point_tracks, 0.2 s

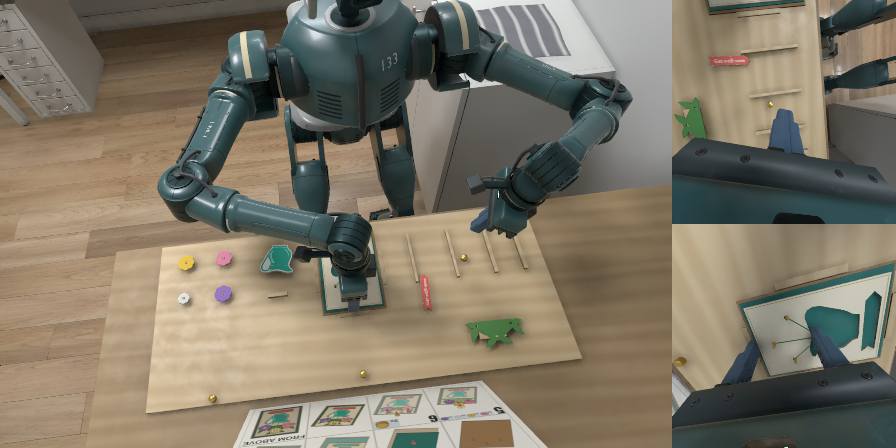R 30 127 884, 4 51 86, -10 -86 51, 71. L 271 3 845, -25 42 87, 24 -85 48, 0. Base. Camera 851, -5 -50 -86
0: (349.5, 260.9, 0.780)
1: (352.9, 308.9, 0.860)
2: (347.4, 266.2, 0.907)
10: (515.5, 194.4, 0.740)
11: (477.7, 220.0, 0.850)
12: (476.8, 228.9, 0.840)
base: (0.000, 0.000, 0.000)

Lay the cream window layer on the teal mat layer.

0: (349.5, 261.5, 0.782)
1: (352.5, 306.5, 0.865)
2: (347.7, 269.3, 0.906)
